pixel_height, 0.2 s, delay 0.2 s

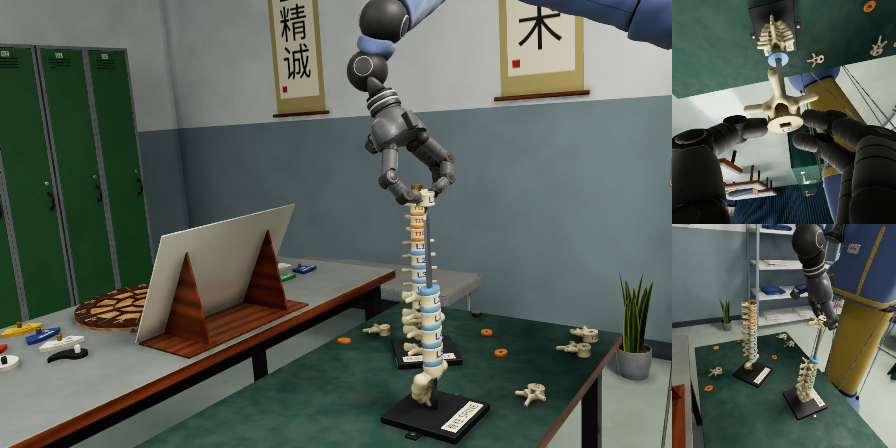R 157 164 1101, 35 89 -28, 77 -11 63, 33, tips 0 -30 159, 15 29 160, -15 22 159. Base. Camera 596, -1 18 98, 100 7 0

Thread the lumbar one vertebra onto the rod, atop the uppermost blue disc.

R428206415500500500485t500504498i500492497m500500500 B500500500
